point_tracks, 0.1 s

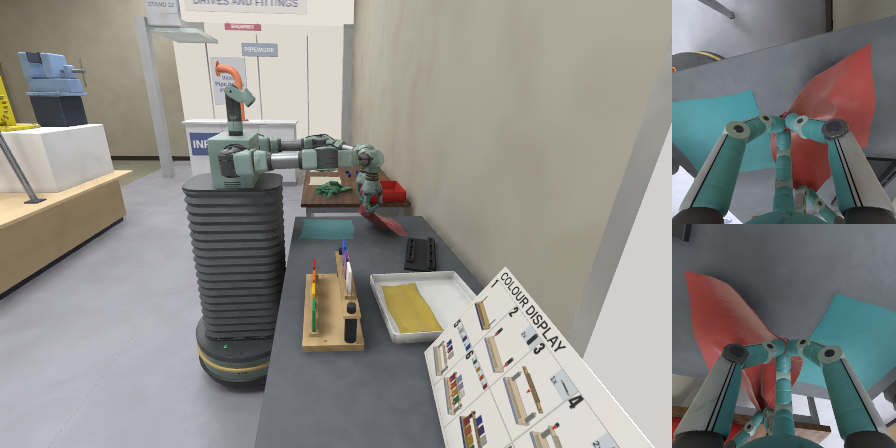R 160 -61 1523, -2 93 37, -98 -9 18, 0, tips 0 -7 144, 5 5 144, -9 4 143. L 146 -119 1672, -1 93 37, 93 -12 33, 4, tips 0 10 145, 4 -4 143, -12 -7 144. Base. Camera 617, 1 -93 -37
0: (370.9, 185.0, 1.479)
1: (371.5, 210.1, 1.521)
2: (367.2, 209.8, 1.525)
3: (0.000, -0.007, 0.144)
4: (0.005, 0.005, 0.144)
5: (-0.009, 0.004, 0.143)
10: (364.5, 176.7, 1.628)
11: (365.5, 199.5, 1.675)
12: (361.3, 200.0, 1.668)
13: (0.000, 0.010, 0.145)
14: (0.004, -0.004, 0.143)
15: (-0.012, -0.007, 0.144)
base: (0.000, 0.000, 0.000)

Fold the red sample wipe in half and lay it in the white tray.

0: (370.3, 176.2, 1.466)
1: (371.3, 201.9, 1.509)
2: (366.1, 201.4, 1.513)
3: (0.000, 0.007, 0.135)
4: (-0.012, -0.007, 0.130)
5: (0.007, -0.004, 0.131)
10: (363.8, 168.7, 1.616)
11: (364.6, 191.9, 1.664)
12: (360.6, 192.2, 1.656)
13: (0.000, -0.005, 0.137)
14: (-0.012, 0.007, 0.131)
15: (0.007, 0.004, 0.132)
